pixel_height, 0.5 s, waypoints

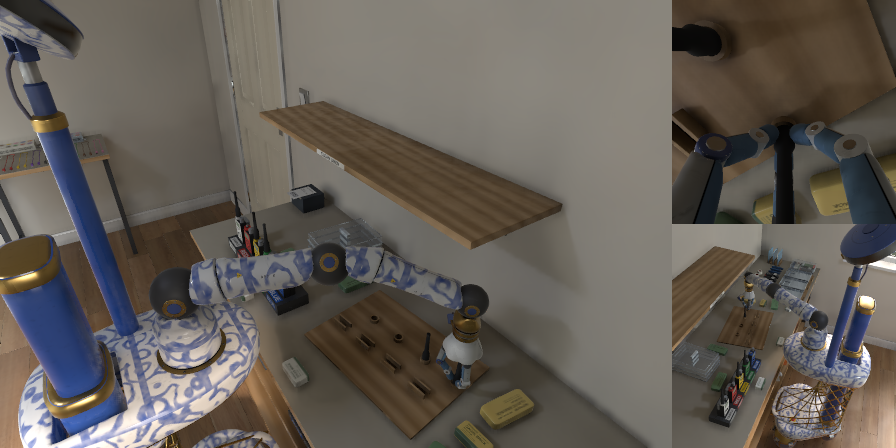R 287 877 701, 0 100 0, 90 0 -44, 13, tips 0 -14 146, 13 7 146, -13 8 146. Base. Camera 915, -1 51 86, 100 2 0

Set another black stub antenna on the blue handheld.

R455364080500500500487t500513494i483491490m516491490 B500500500
